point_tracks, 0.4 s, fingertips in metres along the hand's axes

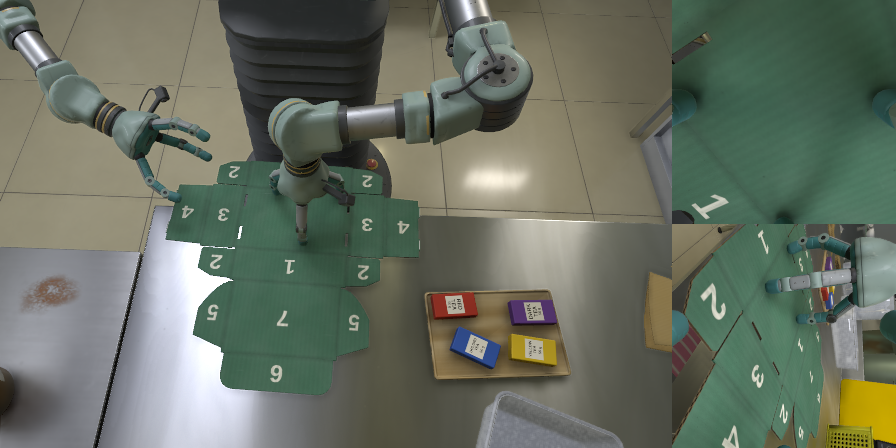R -266 -115 856, 87 46 14, -1 32 -95, 129, tips 0 -72 146, 63 36 146, -63 36 146. L -58 -32 879, -2 45 89, -6 89 -45, 121, tips 0 68 147, 59 -34 147, -60 -35 147. Base. Camera 789, 2 -45 -89
0: (133.6, 130.6, 0.838)
1: (204.7, 155.1, 0.927)
2: (180.3, 170.3, 0.785)
3 thumb: (0.000, -0.072, 0.146)
4 index: (0.063, 0.036, 0.146)
5 middle: (-0.063, 0.036, 0.146)
10: (302.3, 172.1, 0.772)
11: (301.7, 239.3, 0.848)
12: (308.2, 175.4, 0.911)
13 thumb: (0.000, 0.068, 0.147)
14 index: (0.059, -0.034, 0.147)
15 middle: (-0.060, -0.035, 0.147)
base: (0.000, 0.000, 0.000)

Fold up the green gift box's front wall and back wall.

0: (164.4, 139.0, 0.866)
1: (230.7, 163.3, 0.952)
2: (210.1, 178.3, 0.810)
4 index: (0.063, 0.037, 0.146)
10: (299.6, 175.0, 0.782)
11: (301.7, 241.5, 0.857)
12: (308.8, 178.2, 0.921)
15 middle: (-0.059, -0.035, 0.146)
